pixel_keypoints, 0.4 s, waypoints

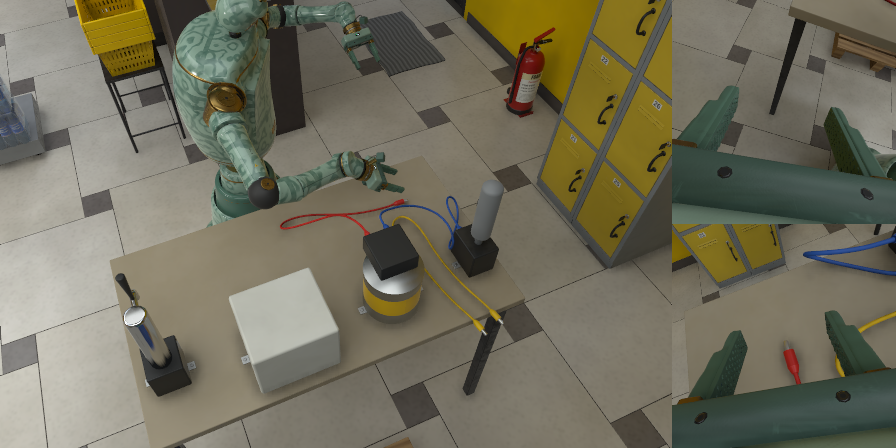R 198 -142 1913, 82 19 53, 22 76 -61, 71. L 121 -621 2247, 42 91 0, -87 41 -28, 78. Base. Camera 1564, -3 -61 -79

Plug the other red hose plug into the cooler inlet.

R525441515546432520559464519 L517216500520264500541252500 B500500500
